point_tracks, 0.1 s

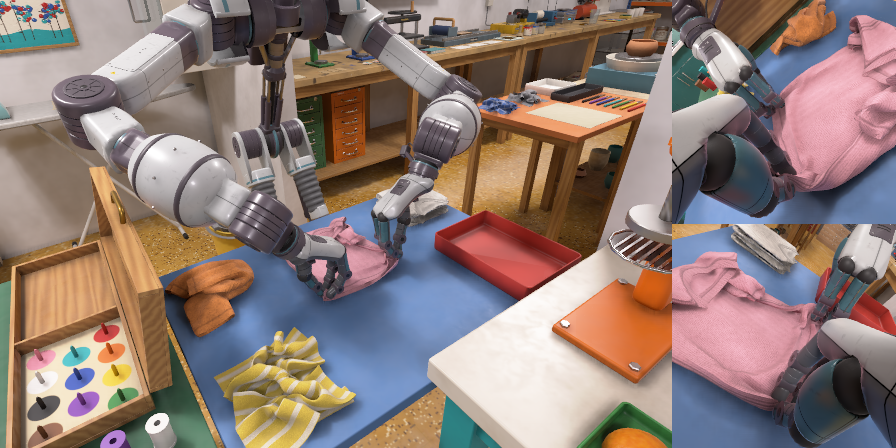R -28 139 871, 5 85 53, 84 -32 44, 0, tips 23 55 149, 31 72 153, 6 68 152. L 135 53 935, 12 90 42, 81 -33 48, 0, tips 22 -55 152, 30 -71 156, 6 -64 153. Base. Camera 585, -5 -86 -51
0: (317.8, 242.0, 0.807)
1: (317.9, 290.6, 0.867)
2: (325.9, 286.9, 0.875)
3: (0.023, 0.055, 0.149)
4: (0.031, 0.072, 0.153)
5: (0.006, 0.068, 0.152)
10: (391.4, 197.5, 0.885)
11: (398.0, 245.1, 0.940)
12: (391.5, 248.2, 0.931)
13: (0.022, -0.055, 0.152)
14: (0.030, -0.071, 0.156)
15: (0.006, -0.064, 0.153)
base: (0.000, 0.000, 0.000)

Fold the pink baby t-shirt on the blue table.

0: (316.9, 243.7, 0.810)
1: (316.8, 292.3, 0.868)
2: (324.9, 288.6, 0.877)
3: (0.026, 0.077, 0.139)
4: (0.029, 0.050, 0.145)
5: (0.006, 0.061, 0.149)
10: (391.4, 197.6, 0.885)
11: (398.0, 245.2, 0.940)
12: (391.5, 248.4, 0.930)
13: (0.026, -0.084, 0.137)
14: (0.028, -0.043, 0.143)
15: (0.007, -0.055, 0.148)
